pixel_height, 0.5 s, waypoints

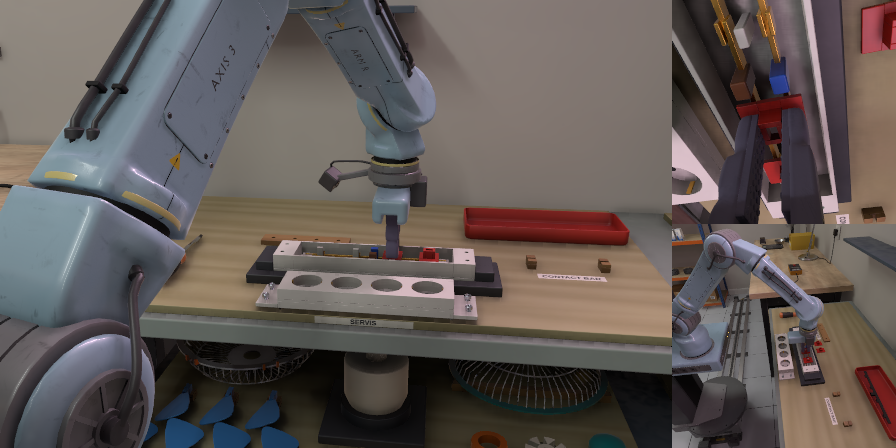R 76 307 826, 0 100 0, 16 0 99, 11. Base. Camera 367, 0 32 95, 100 1 0

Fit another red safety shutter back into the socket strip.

R392241062500500500515 B500500500
